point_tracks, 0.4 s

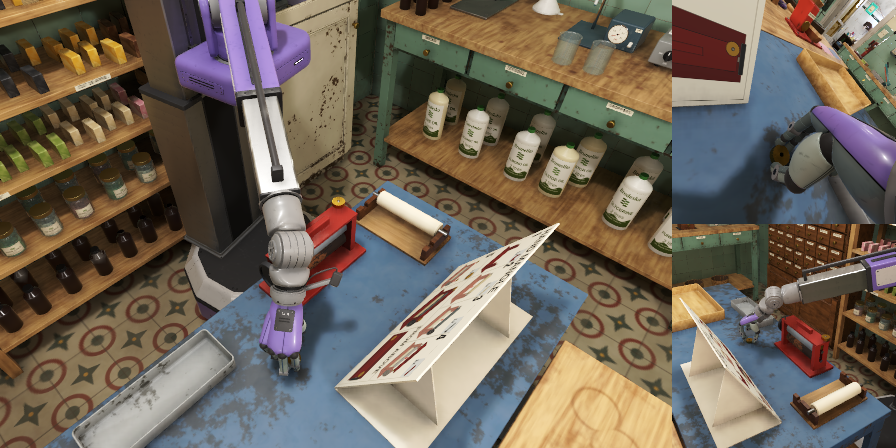R -84 264 903, -1 67 75, -13 74 -66, 22, tips 14 29 122, 24 65 123, 6 66 122, -8 28 64, -17 31 57. Base. Camera 852, 2 -69 -72
0: (288.9, 326.4, 0.814)
1: (294.6, 346.8, 0.917)
2: (290.5, 366.5, 0.889)
3: (0.014, 0.029, 0.122)
4: (0.024, 0.065, 0.123)
5: (0.006, 0.066, 0.122)
6: (-0.008, 0.028, 0.064)
7: (-0.017, 0.031, 0.057)
base: (0.000, 0.000, 0.000)

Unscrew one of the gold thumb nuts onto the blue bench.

0: (289.0, 326.6, 0.814)
1: (294.7, 346.5, 0.918)
2: (290.5, 367.1, 0.889)
3: (0.015, 0.027, 0.122)
4: (0.024, 0.066, 0.123)
6: (-0.008, 0.028, 0.063)
